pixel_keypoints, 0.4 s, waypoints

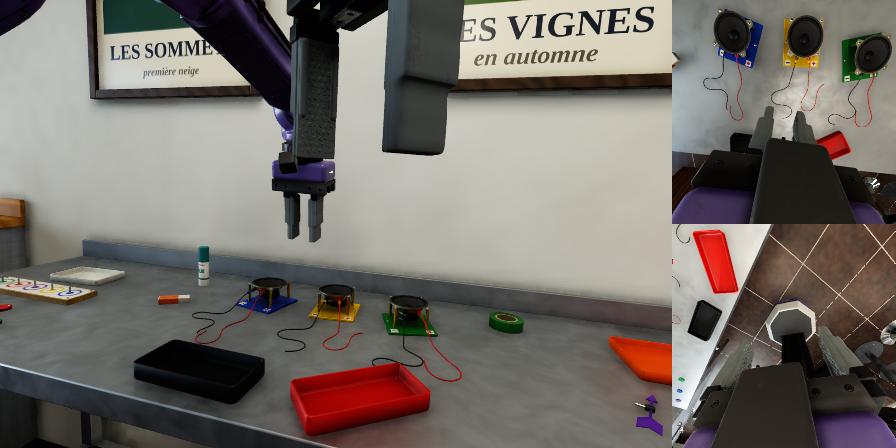R 10 -50 211, -4 99 13, 47 13 -87, 94. L -55 14 652, -2 96 29, 93 12 -33, 30. Camera 283, 4 -99 -13

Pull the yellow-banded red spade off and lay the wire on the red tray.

R527087500474375500584352499 L507477558514567583495567557
